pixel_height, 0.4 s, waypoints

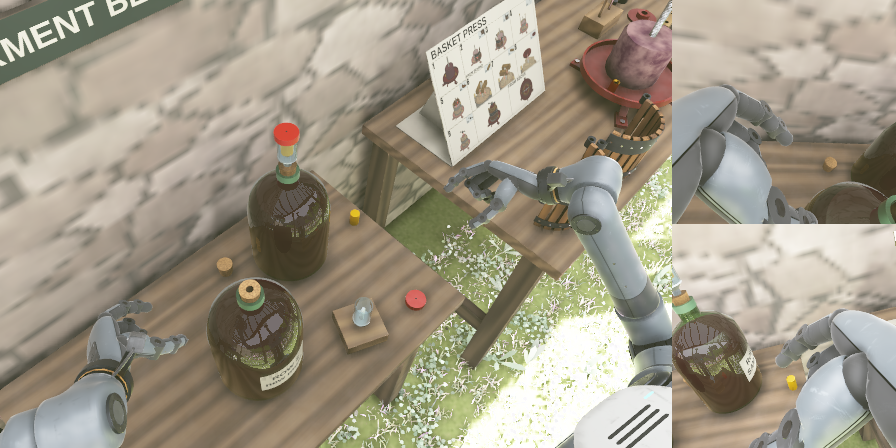R 276 808 614, -69 66 -28, -36 2 93, 45, tips 17 5 124, 27 88 125, 6 44 75, -13 40 67. L -219 764 341, 50 69 52, 80 -14 -58, 41, tips 16 -7 124, 27 -85 125, 6 -44 75, -13 -40 67. Camera 1104, 4 82 57, 100 -5 0

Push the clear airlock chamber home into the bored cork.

R424239218498490492501t500499500i500501500m500500500r500500500 L155327338500499500499t500500500i500500500m500500500r500500500
